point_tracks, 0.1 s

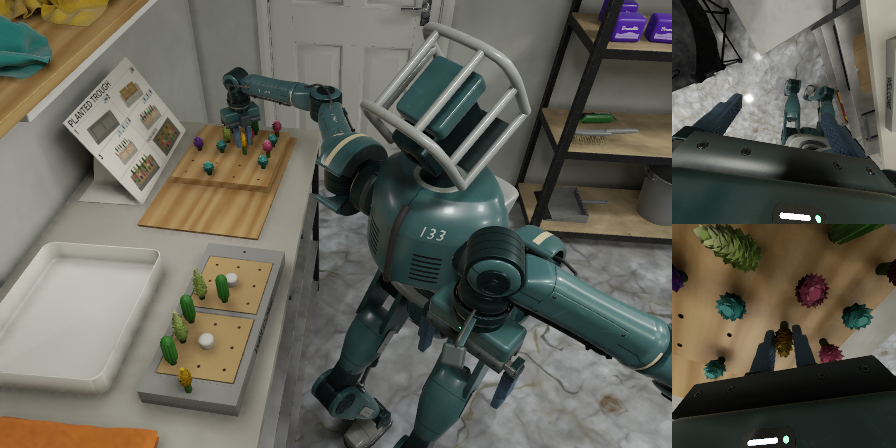R -292 -259 1623, -2 75 66, 85 -33 40, 23. L 170 198 701, -2 75 66, -70 -48 53, 110. Base. Camera 960, 2 -75 -66
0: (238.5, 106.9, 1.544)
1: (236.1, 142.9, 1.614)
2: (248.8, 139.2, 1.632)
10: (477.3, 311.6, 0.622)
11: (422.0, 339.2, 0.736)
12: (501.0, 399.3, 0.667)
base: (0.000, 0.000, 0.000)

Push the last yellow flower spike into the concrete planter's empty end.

0: (237.4, 98.6, 1.524)
1: (238.4, 134.5, 1.599)
2: (244.6, 132.8, 1.608)
10: (477.4, 311.6, 0.622)
11: (422.0, 339.1, 0.736)
12: (501.1, 399.3, 0.667)
